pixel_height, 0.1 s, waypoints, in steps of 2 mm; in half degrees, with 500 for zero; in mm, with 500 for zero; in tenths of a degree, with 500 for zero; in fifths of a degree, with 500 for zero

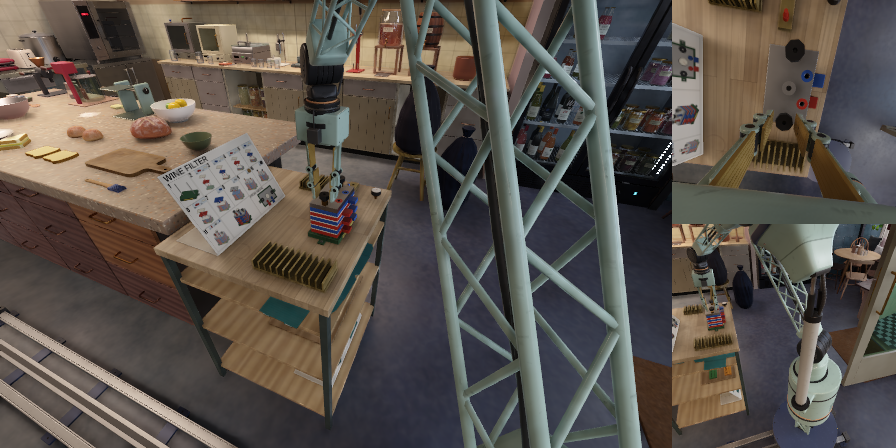R -34 439 750, 0 100 1, 92 0 -39, 43. Base. Head -16 37. Camera 1465, 0 60 80, 100 0 0

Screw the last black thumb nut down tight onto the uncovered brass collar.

R323191513500455500484 B500500500 E501500
